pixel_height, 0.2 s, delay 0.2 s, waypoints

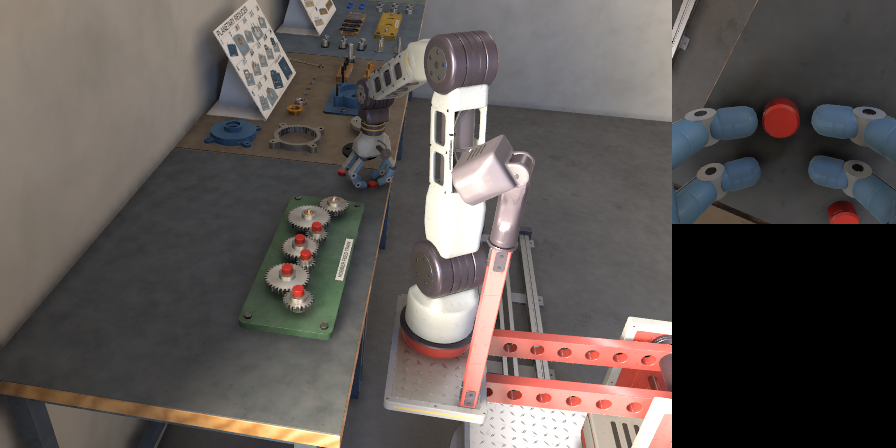R 114 825 1440, 0 100 0, -91 0 -42, 31, tips 18 -23 130, 18 24 130, -18 23 131, -18 -24 130. Base. Camera 826, 2 55 83, 100 -3 0

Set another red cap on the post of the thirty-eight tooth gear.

R367183000500500499490t500503500i500492500m500492500r500508500 B500500500
